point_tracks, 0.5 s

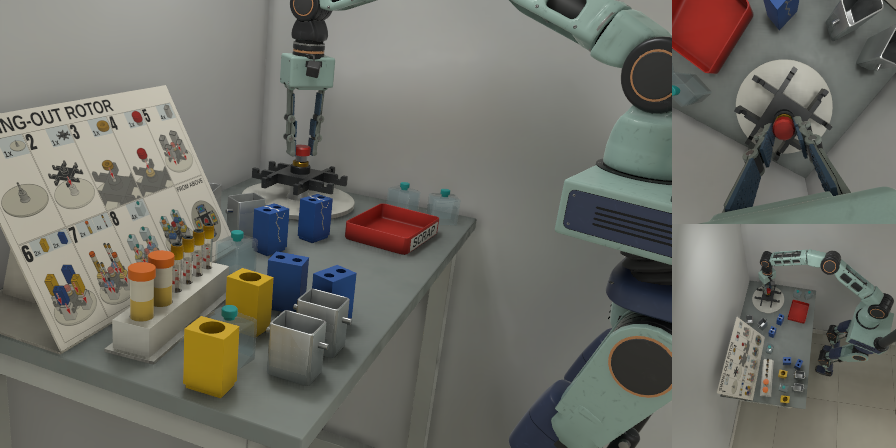R -70 -165 1477, -8 94 33, -90 7 -42, 34. Base. Camera 468, 9 -94 -33
0: (305.3, 85.6, 1.438)
1: (313.2, 143.4, 1.489)
2: (289.1, 144.0, 1.466)
base: (0.000, 0.000, 0.000)

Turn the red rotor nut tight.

0: (305.7, 85.7, 1.438)
1: (309.4, 146.0, 1.465)
2: (293.6, 141.6, 1.490)
